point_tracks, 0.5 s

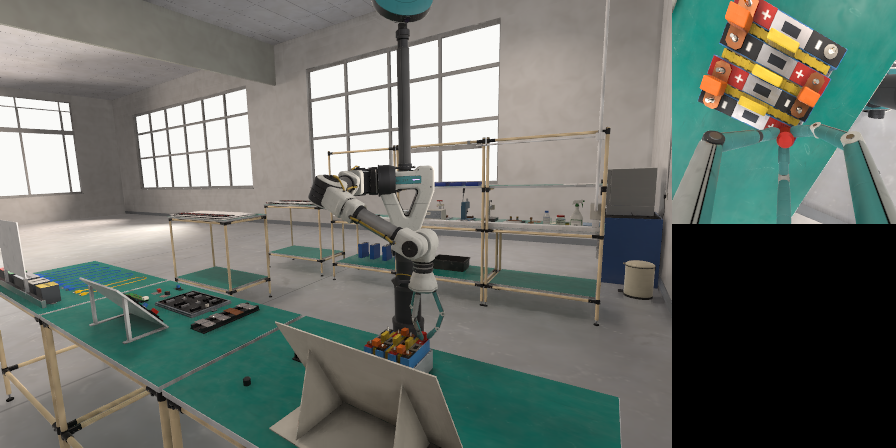R 269 342 1128, 4 99 14, 63 -13 76, 15, tips 0 -12 198, 14 8 199, -12 7 198. Base. Camera 622, -4 -99 -14
0: (422.1, 296.6, 1.111)
1: (419.7, 336.2, 1.115)
2: (424.9, 332.0, 1.141)
3: (0.000, -0.012, 0.198)
4: (0.014, 0.008, 0.199)
5: (-0.012, 0.007, 0.198)
base: (0.000, 0.000, 0.000)

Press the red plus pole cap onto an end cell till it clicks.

0: (421.9, 295.7, 1.112)
1: (419.3, 335.4, 1.114)
2: (424.8, 331.0, 1.143)
3: (0.000, -0.013, 0.198)
5: (-0.014, 0.008, 0.199)
